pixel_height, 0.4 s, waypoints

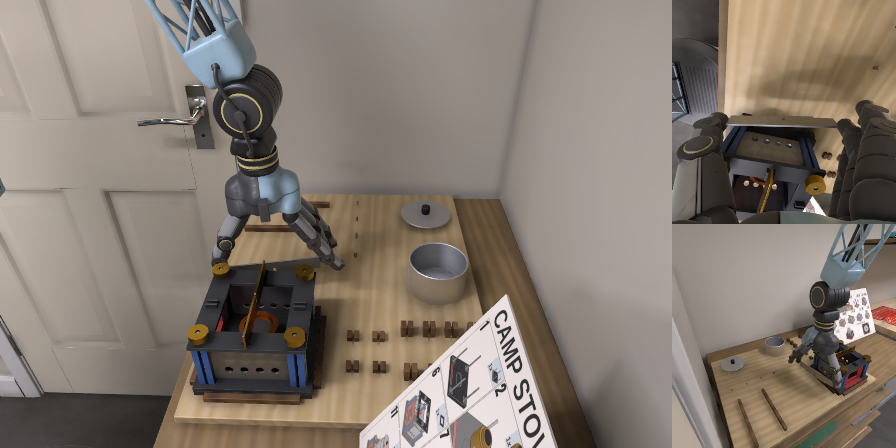R -116 540 659, 3 100 0, 99 -3 15, 152, tips 0 -89 176, 30 101 174, 0 86 179, -30 104 173. Base. Camera 634, -1 58 81, 100 2 0

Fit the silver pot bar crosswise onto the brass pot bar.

R265227176500505500485t500510503i500494502m500485504r500504497 B500500500
